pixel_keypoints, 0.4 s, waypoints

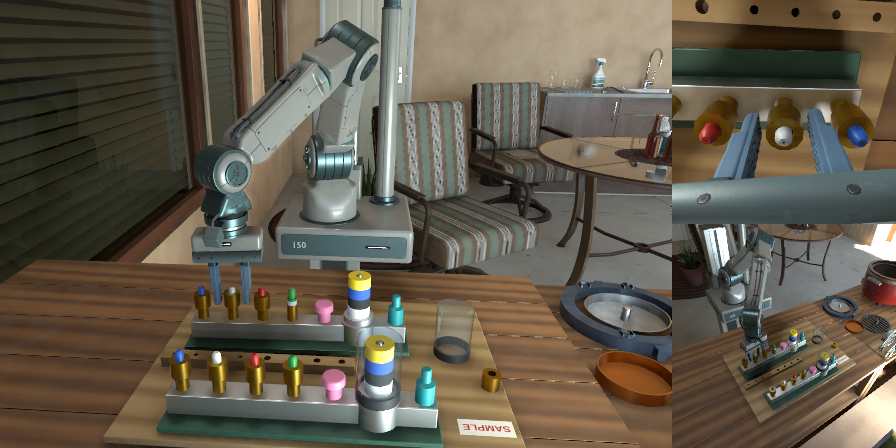R -179 124 856, -1 94 34, -100 2 -7, 37. Base. Camera 1308, 0 -94 -34

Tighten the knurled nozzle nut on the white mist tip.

R391508500407596522383615476 B500500500
